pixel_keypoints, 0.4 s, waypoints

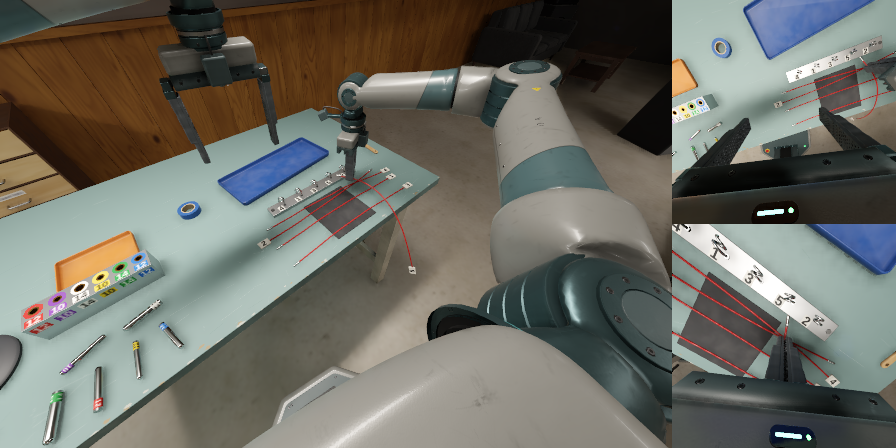R 47 -161 767, 0 65 76, 37 -71 60, 3. L -192 -158 462, 0 65 76, 87 -37 32, 128. Camera 527, 0 -65 -76

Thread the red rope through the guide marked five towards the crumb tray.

R514381508512431511513428503 L382282499439369499366397500
